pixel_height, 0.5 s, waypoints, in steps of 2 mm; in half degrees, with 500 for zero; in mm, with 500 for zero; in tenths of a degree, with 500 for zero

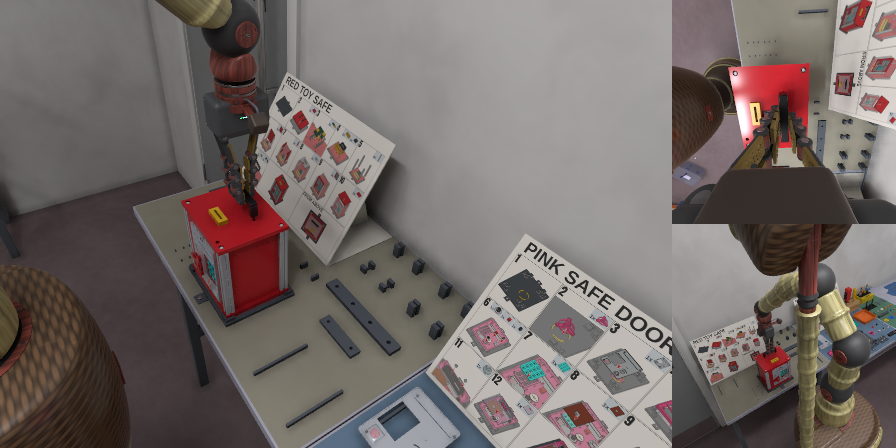R -135 482 673, 0 100 0, 82 0 58, 12. Base. Camera 1514, 4 63 77, 100 -7 0

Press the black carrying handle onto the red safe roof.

R242190512500500499488 B500500500
